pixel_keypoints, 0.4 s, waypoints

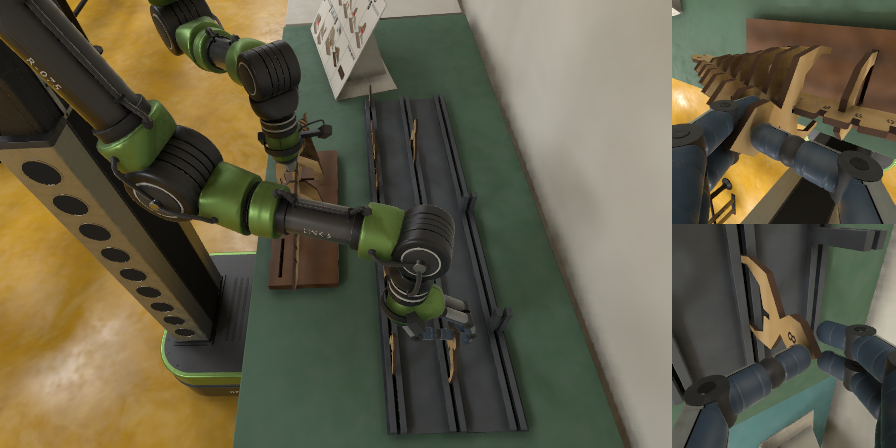R 180 186 704, 56 60 57, 83 -40 -39, 5, tips 0 9 136, 12 31 147, -12 31 146. L -84 -140 858, 6 9 99, 4 99 -9, 0, tips 0 -12 132, 12 -23 151, -12 -24 151. Base. Camera 810, -7 -59 -80

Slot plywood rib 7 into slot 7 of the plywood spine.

R573618515600673512612668515t500500500i500500500m500500500 L448375510459407509458392509t500492493i500513497m500511497 B500500500
